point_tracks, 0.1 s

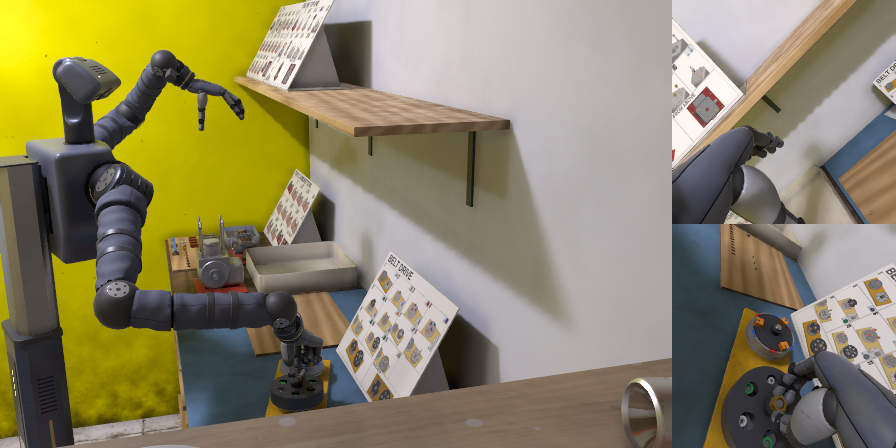R -86 335 1588, 0 97 25, 39 -23 89, 12, tips 12 33 123, 23 60 124, 6 59 123, -10 40 62, -21 39 56. L -328 -293 2045, 24 91 34, -96 28 -5, 96, tips 15 12 123, 21 -106 124, 4 -106 125, -13 -107 122, -28 -104 102. Camera 1609, -1 -97 -26
0: (295.1, 323.7, 1.558)
1: (292.8, 377.2, 1.574)
2: (299.1, 371.2, 1.603)
3: (0.012, 0.033, 0.123)
4: (0.023, 0.060, 0.124)
5: (0.006, 0.059, 0.123)
6: (-0.010, 0.040, 0.062)
7: (-0.021, 0.039, 0.056)
10: (207.4, 79.2, 2.004)
11: (200.5, 125.7, 2.042)
12: (239.8, 114.7, 2.048)
13: (0.015, 0.012, 0.123)
14: (0.021, -0.106, 0.124)
15: (0.004, -0.106, 0.125)
16: (-0.013, -0.107, 0.122)
17: (-0.028, -0.104, 0.102)

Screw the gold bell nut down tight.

0: (294.3, 322.9, 1.560)
1: (292.1, 374.7, 1.584)
2: (299.2, 371.9, 1.597)
3: (0.017, 0.053, 0.117)
4: (0.022, 0.051, 0.121)
5: (0.005, 0.051, 0.121)
6: (-0.010, 0.040, 0.059)
7: (-0.021, 0.039, 0.055)
10: (206.9, 79.1, 2.004)
11: (200.2, 125.6, 2.042)
12: (239.4, 114.6, 2.049)
